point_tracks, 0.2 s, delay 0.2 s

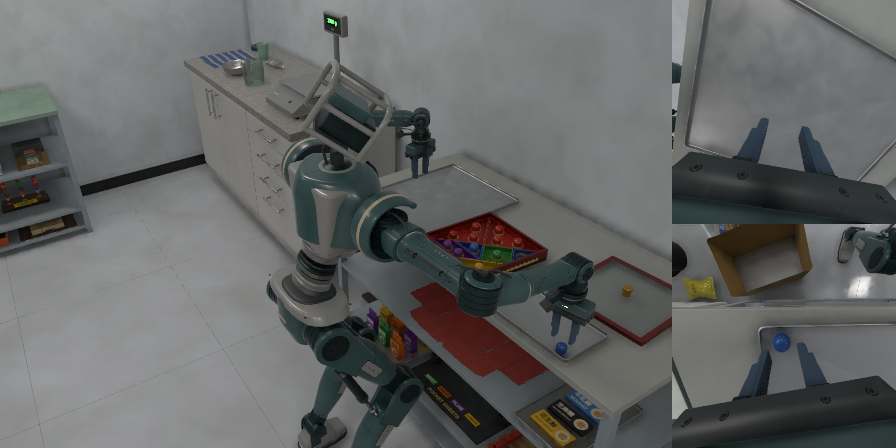R 580 283 1533, 4 86 51, -68 -34 64, 36. L 305 -186 2181, 5 85 52, 75 -38 54, 43. Base. Camera 1118, -5 -85 -52
0: (569.8, 296.4, 1.473)
1: (572.9, 339.3, 1.515)
2: (552.5, 329.1, 1.551)
10: (419.7, 141.0, 2.119)
11: (424.9, 168.7, 2.198)
12: (413.2, 174.5, 2.164)
base: (0.000, 0.000, 0.000)

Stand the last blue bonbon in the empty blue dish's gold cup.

0: (569.6, 299.8, 1.474)
1: (572.9, 342.5, 1.516)
2: (552.4, 332.3, 1.552)
